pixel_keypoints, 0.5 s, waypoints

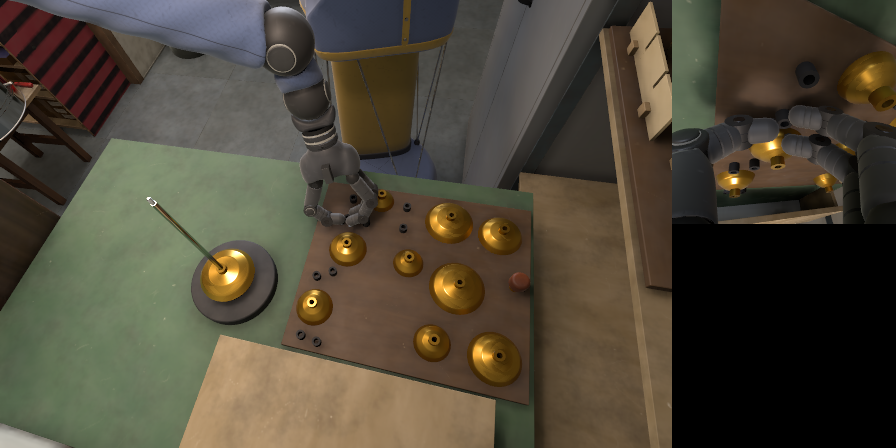R 25 -6 754, 28 78 56, 96 -19 -20, 5, tips 0 -16 158, 15 14 160, -15 9 158. Base. Camera 1624, -10 -47 -88

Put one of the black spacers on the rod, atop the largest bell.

R485374377499463388509461390t500504498i500495498m500500500 B500500500
